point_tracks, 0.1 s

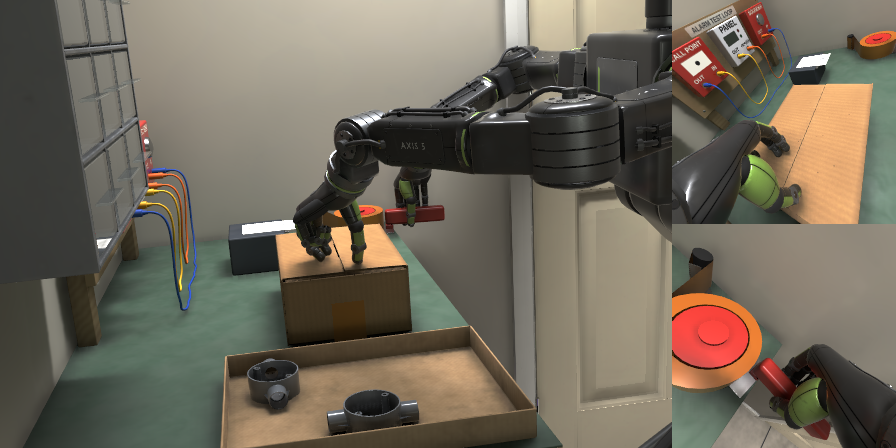R 164 -10 1743, 11 98 15, -22 -12 97, 15, tips 18 30 124, 21 62 126, 3 59 124, -13 55 121, -27 56 109. L 5 43 1171, 21 88 42, 79 10 -61, 47, tips 15 -16 124, 23 -78 125, 6 -79 125, -10 -40 66, -22 -39 60. Base. Camera 450, -8 -97 -24
0: (403.0, 165.2, 1.725)
1: (410.7, 219.6, 1.726)
2: (405.9, 217.7, 1.759)
3: (0.018, 0.030, 0.124)
4: (0.021, 0.062, 0.126)
5: (0.003, 0.059, 0.124)
6: (-0.013, 0.055, 0.121)
7: (-0.027, 0.056, 0.109)
10: (320.9, 179.3, 1.120)
11: (356.7, 254.5, 1.151)
12: (321.0, 249.0, 1.191)
13: (0.015, -0.016, 0.124)
14: (0.023, -0.078, 0.125)
15: (0.006, -0.079, 0.125)
16: (-0.010, -0.040, 0.066)
17: (-0.022, -0.039, 0.060)
base: (0.000, 0.000, 0.000)

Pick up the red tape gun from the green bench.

0: (402.8, 165.1, 1.725)
1: (410.0, 219.3, 1.729)
2: (406.1, 217.8, 1.756)
3: (0.017, 0.032, 0.123)
4: (0.021, 0.061, 0.126)
7: (-0.027, 0.057, 0.109)
10: (322.2, 183.8, 1.123)
11: (359.3, 258.4, 1.152)
12: (322.7, 253.1, 1.194)
13: (0.014, -0.016, 0.125)
15: (0.006, -0.083, 0.126)
17: (-0.021, -0.039, 0.060)
